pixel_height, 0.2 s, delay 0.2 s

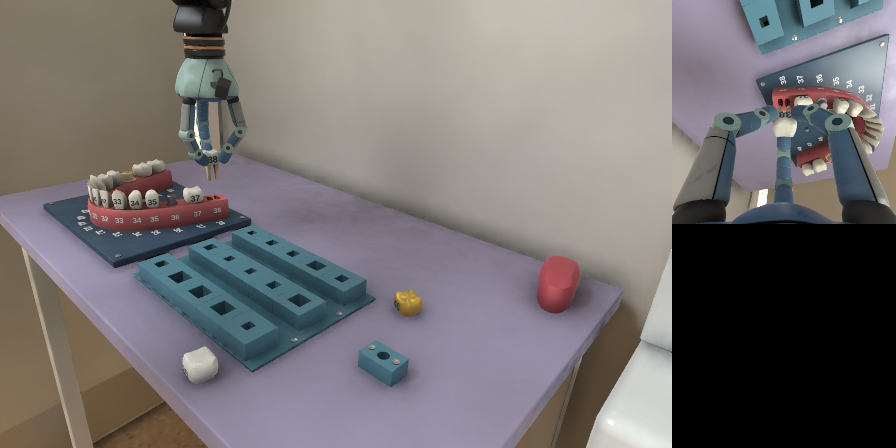R -193 208 745, 0 100 -1, -100 0 4, 27, tips 0 -17 146, 15 9 147, -25 14 148. Base. Camera 335, 1 40 92, 100 -4 0

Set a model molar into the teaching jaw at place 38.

R210152127501493500485t500502499i495500498m507496498 B500500500
